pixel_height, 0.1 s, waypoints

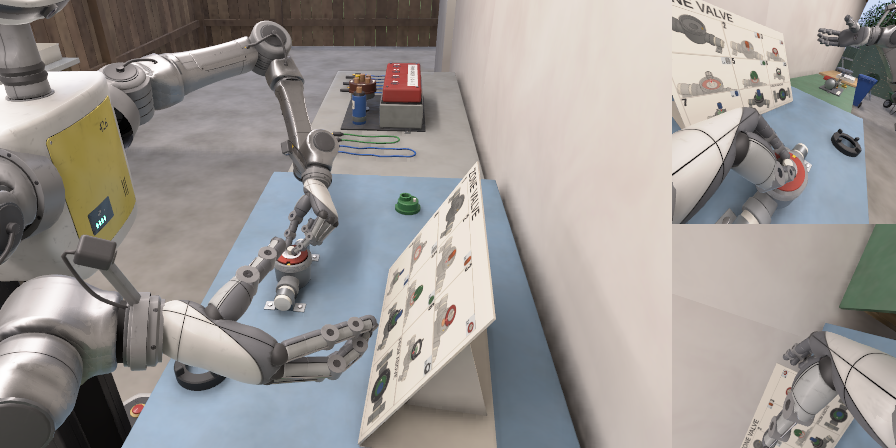R -25 303 382, 67 -5 74, 69 43 -59, 104, tips 9 -10 133, 25 112 135, 7 113 135, -11 113 131. L -99 553 826, -56 66 -50, -67 -2 74, 3, tips 16 -36 134, 17 -63 135, 7 -48 67, -11 -47 60. Base. Camera 637, -1 52 85, 100 2 0

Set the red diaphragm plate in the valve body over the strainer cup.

R316285334500500500500 L292249075500500500497t501487496i502514495m500500500r500501500 B500500500
